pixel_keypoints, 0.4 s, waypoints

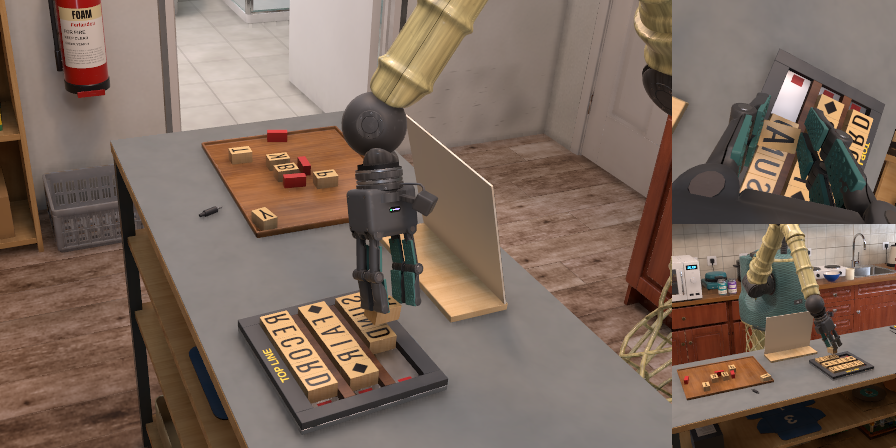R 74 96 1143, 10 99 11, -83 14 -54, 41. Base. Camera 752, 4 -86 -51

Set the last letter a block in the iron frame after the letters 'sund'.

R558506478577636471545644479 B500500500
